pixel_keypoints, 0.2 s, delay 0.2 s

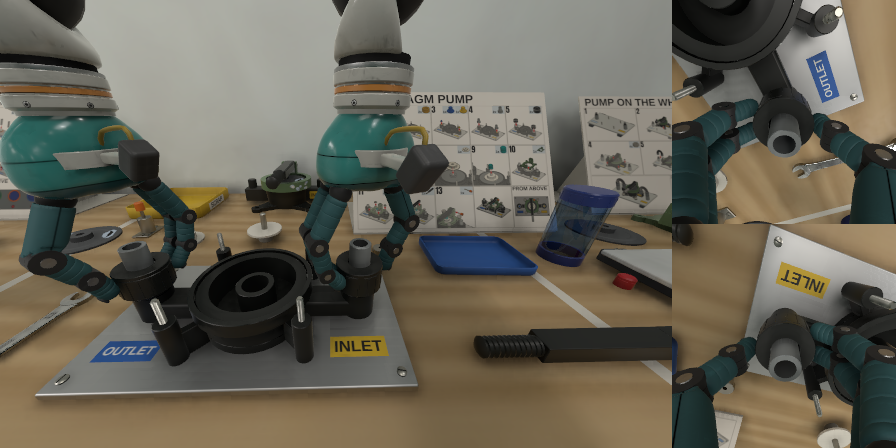R 26 43 244, -1 90 43, -93 16 -35, 45, tips 0 -32 146, 12 30 147, -12 31 147. L -208 47 240, 1 90 43, -44 39 -81, 43, tips 0 31 146, 12 -30 146, -12 -29 146. Base. Head 0 25. Camera 213, 0 -91 -42

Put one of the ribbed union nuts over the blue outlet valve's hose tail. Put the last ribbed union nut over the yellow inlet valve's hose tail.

R531386500552548500491567500t500496500i500505500m500505500 L253389502261587511344544490t500504500i500496500m500496500 B500500500 E501500
